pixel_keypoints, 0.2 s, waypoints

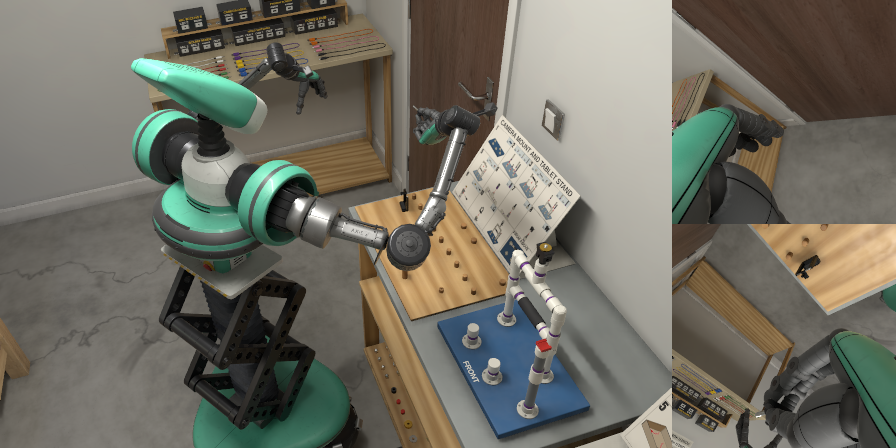R 230 -292 1635, -43 -62 66, 5 71 70, 0, tips 15 38 124, 24 53 126, 6 54 125, -10 43 56, -22 42 51. L -77 -383 1932, 7 75 66, -64 54 -54, 96, tips 15 12 123, 21 -106 124, 4 -106 125, -13 -107 122, -28 -104 102. Base. Camera 1298, -7 -75 -66

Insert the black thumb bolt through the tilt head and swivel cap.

R609371499585331499585340499t504519492i497490496m500492496r500500501l500500500 L471266500462330500487306500 B485476494
